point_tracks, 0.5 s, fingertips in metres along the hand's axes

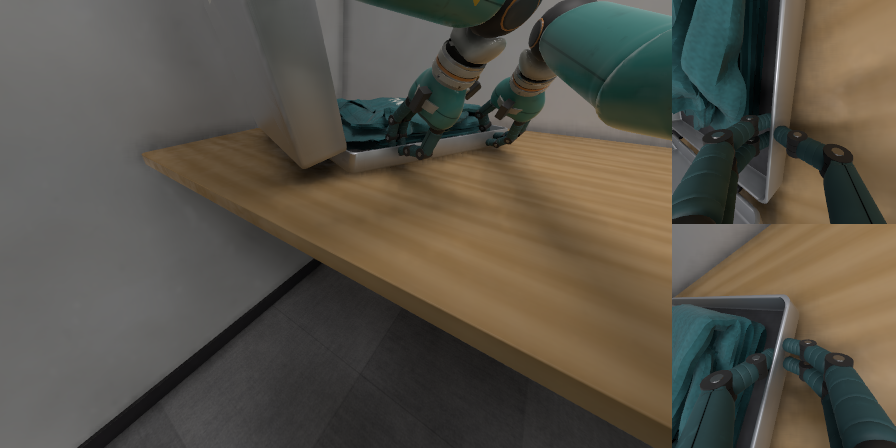R 360 -204 550, 20 26 94, 64 70 -33, 4, tips 0 -15 144, 12 6 146, -12 6 146. L 127 -137 450, -18 42 89, 42 85 -31, 0, tips 0 -2 139, 12 -17 147, -12 -17 148. Base. Head 8 34. Camera 170, 0 -83 -56
0: (518.7, 94.5, 0.437)
1: (486.8, 131.7, 0.554)
2: (495.5, 137.6, 0.546)
3 thumb: (0.000, -0.015, 0.144)
4 index: (0.012, 0.006, 0.146)
5 middle: (-0.012, 0.006, 0.146)
10: (438.5, 93.3, 0.343)
11: (404.9, 154.5, 0.447)
12: (399.5, 146.5, 0.453)
13 thumb: (0.000, -0.002, 0.139)
14 index: (0.012, -0.017, 0.147)
15 middle: (-0.012, -0.017, 0.148)
base: (0.000, 0.000, 0.000)
head: (0.141, 0.595)

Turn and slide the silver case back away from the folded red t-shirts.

0: (517.5, 95.2, 0.438)
1: (485.6, 132.0, 0.555)
2: (492.9, 137.1, 0.549)
3 thumb: (0.000, 0.011, 0.129)
4 index: (0.012, -0.017, 0.133)
5 middle: (-0.012, -0.017, 0.134)
10: (437.4, 93.6, 0.343)
11: (403.9, 154.7, 0.447)
12: (398.4, 146.6, 0.453)
13 thumb: (0.000, -0.019, 0.128)
14 index: (0.012, 0.008, 0.135)
15 middle: (-0.012, 0.009, 0.135)
base: (0.002, -0.007, 0.011)
head: (0.143, 0.595)
